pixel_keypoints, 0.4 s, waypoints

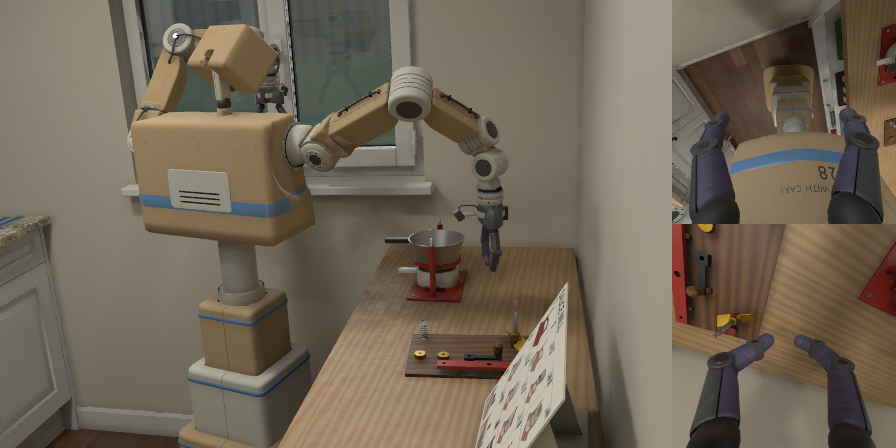R 364 90 1738, 7 95 30, -9 -29 95, 23, tips 0 -20 146, 0 20 147. L -184 -255 2158, 7 96 28, 87 8 -48, 126, tips 0 75 146, 0 -74 147. Base. Camera 783, -7 -96 -29

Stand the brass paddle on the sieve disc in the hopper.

R677524442682606440672595445t500500501i500501500 L433307500458370500416368500 B500500500
